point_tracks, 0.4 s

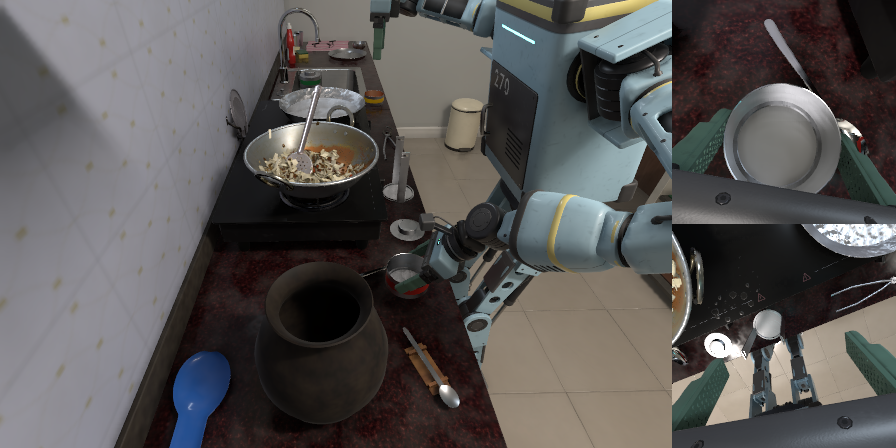R 115 -469 984, 0 79 62, 16 -61 78, 108. L 154 100 782, -58 46 68, 38 -58 72, 93. Base. Camera 1453, -1 -78 -62
0: (381.1, -4.2, 0.910)
1: (376.0, 54.1, 0.934)
2: (379.5, 42.8, 1.034)
10: (451.9, 246.5, 0.701)
11: (413.2, 252.8, 0.823)
12: (400.5, 288.5, 0.742)
base: (0.000, 0.000, 0.000)

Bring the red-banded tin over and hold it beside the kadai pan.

0: (380.9, -4.1, 0.910)
1: (375.7, 54.2, 0.935)
2: (379.3, 42.8, 1.034)
10: (465.8, 253.3, 0.696)
11: (427.4, 258.3, 0.818)
12: (412.7, 291.5, 0.745)
